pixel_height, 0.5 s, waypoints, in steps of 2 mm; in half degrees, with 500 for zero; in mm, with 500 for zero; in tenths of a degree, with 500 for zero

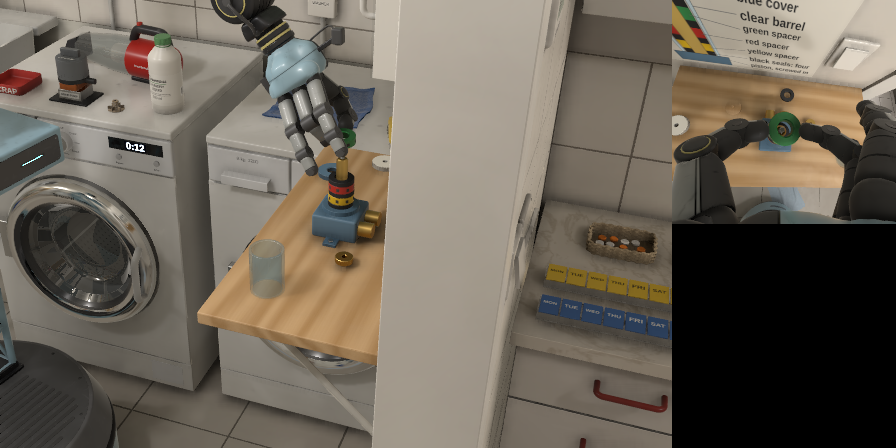R 27 648 1300, 59 76 -27, -30 -11 -95, 36, tips 0 -30 158, 30 101 173, 0 29 160, -30 101 173. Base. Camera 1799, 1 53 85, 100 -2 0

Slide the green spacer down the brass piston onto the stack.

R342149561491500503485t500503499i500500501m500495498r500500500 B500500500
